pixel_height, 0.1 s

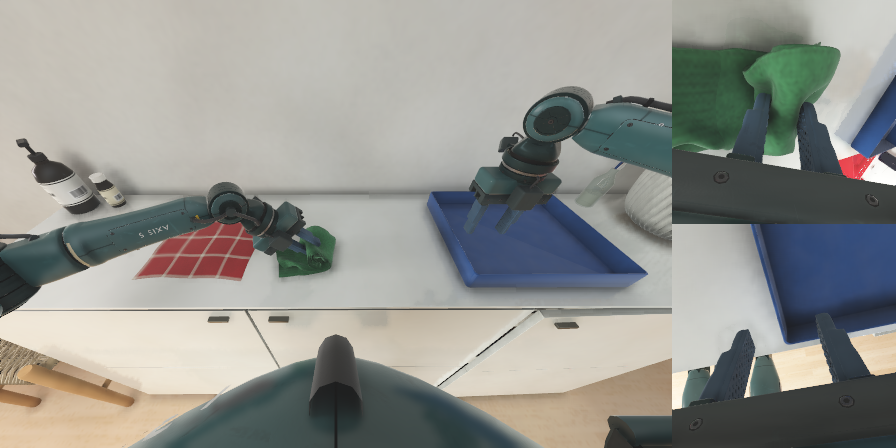R 299 307 323, 0 100 0, 100 0 -1, 53. L -61 400 354, 62 76 19, 73 -65 21, 24. Base. Head 0 43. Camera 439, 0 68 73, 100 0 0

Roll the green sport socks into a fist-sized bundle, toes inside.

R485225132 L302239062500500500499 B500500500
